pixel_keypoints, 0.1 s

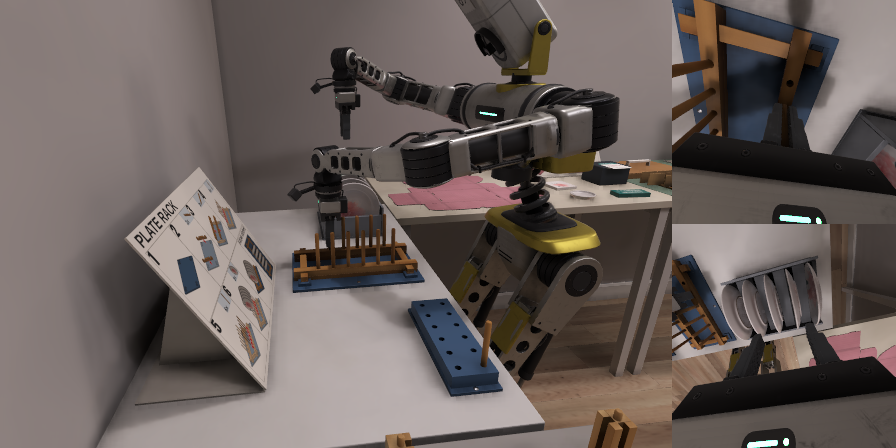R 28 -272 1190, 3 94 35, -10 -35 93, 58. L -15 43 998, 3 94 35, -10 -34 93, 8. Base. Camera 447, -3 -94 -35

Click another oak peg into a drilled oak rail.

R507302500 L491457500493520506495529494 B500500500
